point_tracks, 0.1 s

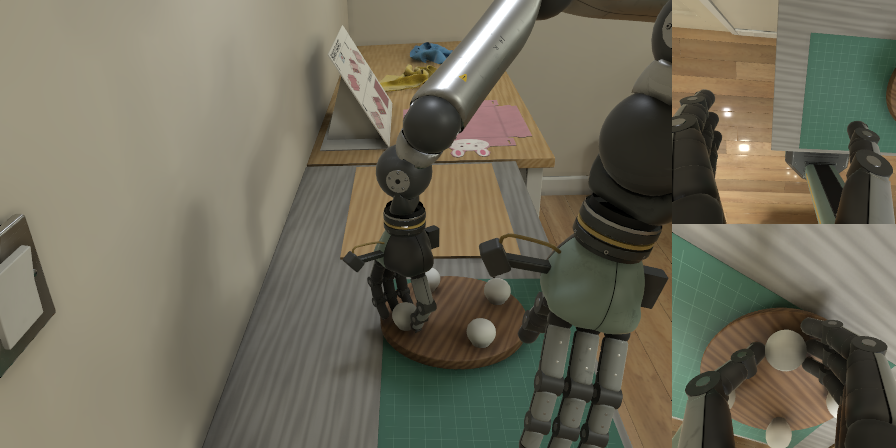R 107 136 970, 6 89 45, -48 -37 79, 38, tips 0 -27 145, 23 25 146, 0 29 147, -23 26 146. L 187 141 569, -19 86 48, 11 -47 88, 126, tips 0 76 145, 23 -74 147, 0 -74 147, -23 -74 147. Base. Camera 617, -7 -89 -45
0: (404.0, 243.1, 0.915)
1: (416.0, 321.1, 0.946)
2: (394.3, 302.8, 0.993)
3: (0.000, -0.027, 0.145)
4: (0.023, 0.025, 0.146)
5: (0.000, 0.029, 0.147)
6: (-0.023, 0.026, 0.146)
10: (594.6, 269.9, 0.511)
11: (529.4, 329.5, 0.633)
12: (559.5, 442.3, 0.505)
13: (0.000, 0.076, 0.145)
14: (0.023, -0.074, 0.147)
15: (0.000, -0.074, 0.147)
16: (-0.023, -0.074, 0.147)
base: (0.000, 0.000, 0.000)

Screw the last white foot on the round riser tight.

0: (403.9, 243.2, 0.915)
1: (413.2, 320.8, 0.947)
2: (397.0, 303.1, 0.991)
3: (0.000, -0.022, 0.144)
4: (0.023, 0.023, 0.146)
5: (0.000, 0.024, 0.146)
6: (-0.023, 0.024, 0.146)
10: (595.0, 270.3, 0.511)
11: (529.7, 330.0, 0.632)
12: (559.9, 442.9, 0.504)
